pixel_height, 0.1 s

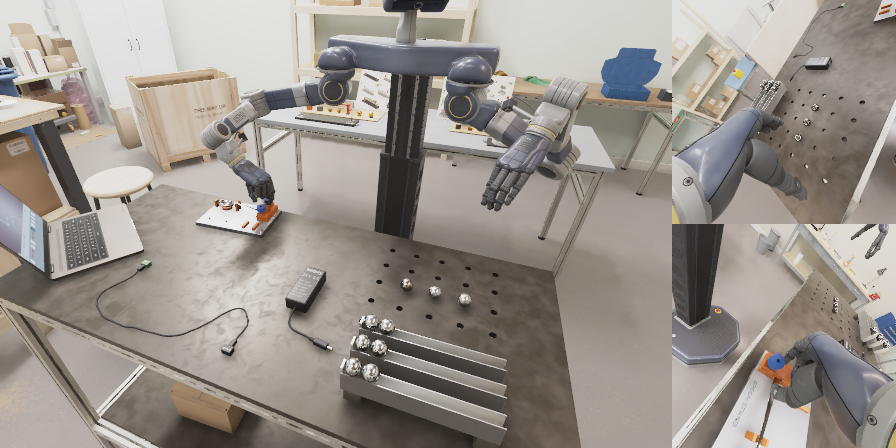R -236 581 1006, 1 100 0, 96 -1 -28, 21, tips 15 24 125, 15 76 126, 6 43 75, -10 40 66, -22 39 59. L 386 403 729, 0 100 0, 80 0 60, 96, tips 15 12 123, 21 -106 124, 4 -106 125, -13 -107 122, -28 -104 102. Base. Camera 645, 0 56 83, 100 -1 0

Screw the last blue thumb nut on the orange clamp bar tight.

R268200063500500500496t500500499i501491499m500500500r500500500l500500500 L501193242500500500500 B500500500
